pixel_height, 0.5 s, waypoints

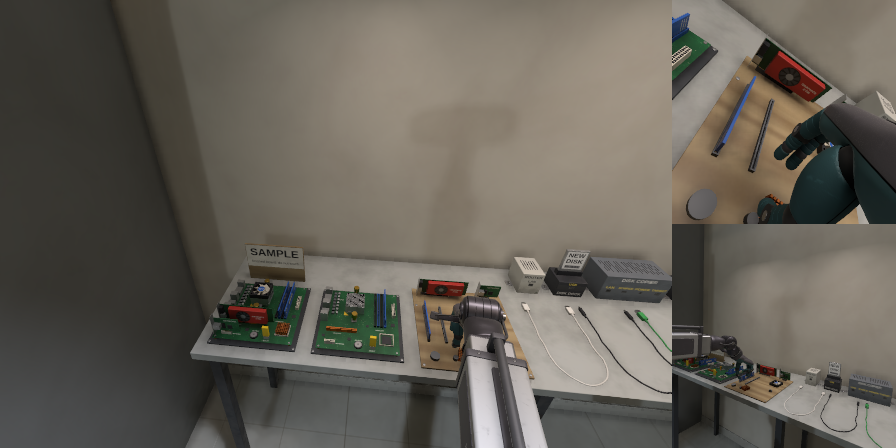R 326 718 598, 0 100 0, 32 0 95, 39, tips 16 20 121, 23 75 123, 6 73 122, -9 31 77, -18 32 69. Base. Camera 782, 0 52 85, 100 0 0

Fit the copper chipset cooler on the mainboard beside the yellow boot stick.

R468344054500500499507t499497501i500503500m500505501r499500501l500501502
